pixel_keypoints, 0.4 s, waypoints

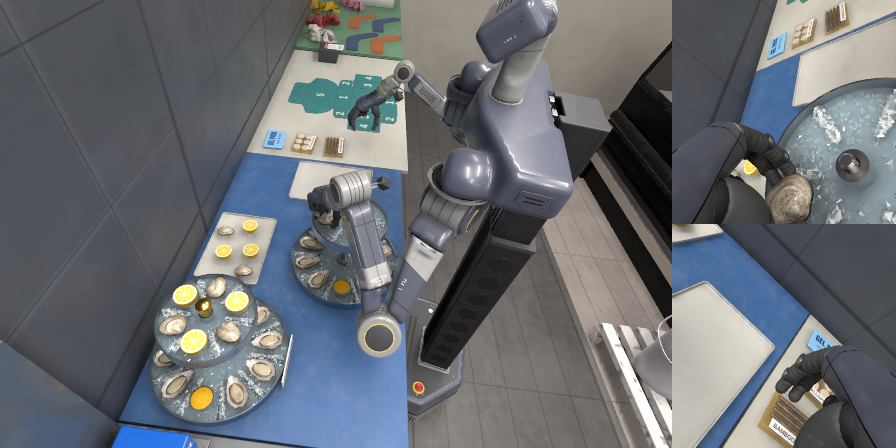R 104 -365 1342, -7 68 73, -100 -2 -7, 59, tips 15 10 124, 24 83 125, 6 83 125, -10 40 66, -21 39 60. L -18 -16 947, -7 67 74, 40 70 -59, 37, tips 15 -21 124, 24 -73 125, 6 -72 125, -10 -42 56, -22 -42 51. Base. Camera 910, 6 -68 -73

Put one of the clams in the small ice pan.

R531309500i500500500m500500500r500500500l500500500 L495445510496503514489487505t500499500i500501500r500500500l501500500 B500500500
